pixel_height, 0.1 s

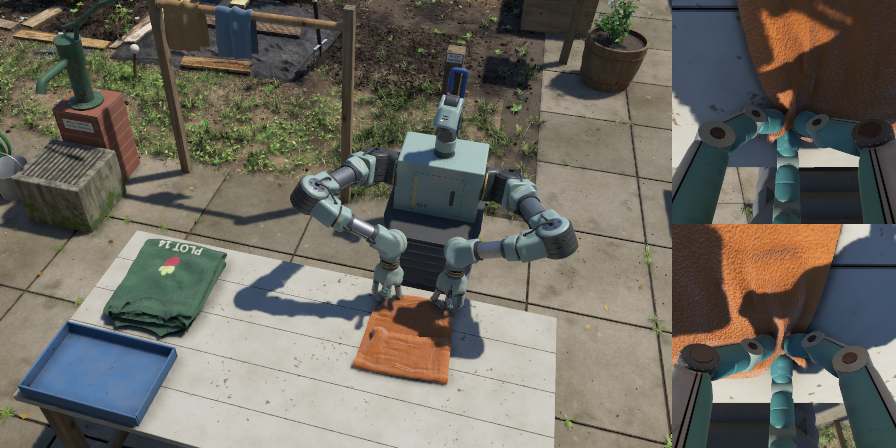R 170 1506 1288, 0 100 0, -70 0 71, 7, tips 0 -16 145, 11 3 146, -6 1 147. L 362 1507 1255, 0 100 0, -97 0 -25, 6, tips 0 17 144, 11 -2 145, -4 2 146. Base. Camera 1523, 0 68 73, 100 -1 0

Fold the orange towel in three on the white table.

R385296018499500501532t500530480i462482463m539480460 L447304017500500500531t500474484i461517465m538518459 B500500500
